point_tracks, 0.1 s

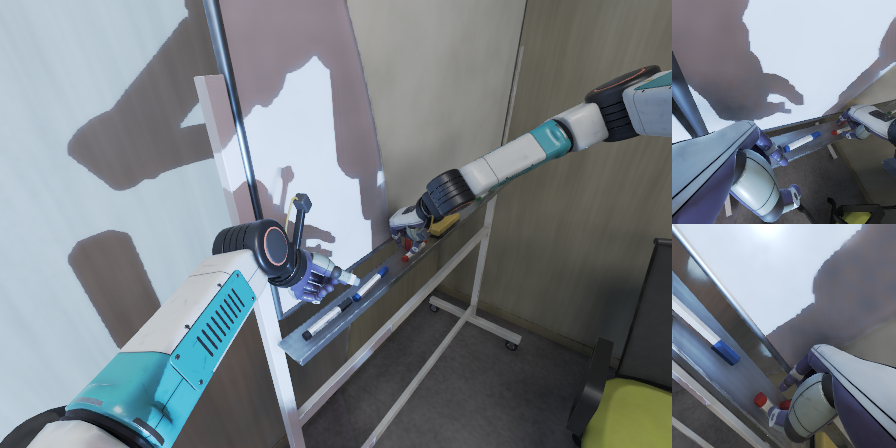R 178 56 783, 21 74 64, -72 -32 61, 8, tips 15 28 122, 15 67 123, 6 36 87, -9 31 79, -18 32 70. L 21 100 553, 86 35 36, 43 -13 -89, 13, tips 15 -25 122, 15 -70 123, 7 -36 87, -8 -31 78, -18 -32 70. Camera 1419, -7 -88 -47
0: (401.7, 208.8, 0.706)
1: (409.9, 247.1, 0.775)
2: (400.4, 243.0, 0.792)
3: (0.015, 0.028, 0.122)
4: (0.015, 0.067, 0.123)
5: (0.006, 0.036, 0.087)
6: (-0.009, 0.031, 0.079)
7: (-0.018, 0.032, 0.070)
10: (284.8, 258.4, 0.510)
11: (351.0, 279.4, 0.539)
12: (342.5, 278.9, 0.568)
13: (0.015, -0.025, 0.122)
14: (0.015, -0.070, 0.123)
15: (0.007, -0.036, 0.087)
16: (-0.008, -0.031, 0.078)
17: (-0.018, -0.032, 0.070)

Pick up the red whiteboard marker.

0: (401.3, 216.0, 0.715)
1: (409.5, 253.2, 0.784)
2: (400.2, 249.1, 0.801)
3: (0.016, 0.028, 0.121)
4: (0.015, 0.067, 0.122)
7: (-0.018, 0.032, 0.071)
10: (284.8, 258.5, 0.510)
11: (350.9, 279.4, 0.539)
12: (342.5, 278.9, 0.568)
13: (0.015, -0.026, 0.122)
14: (0.015, -0.071, 0.123)
17: (-0.018, -0.033, 0.071)
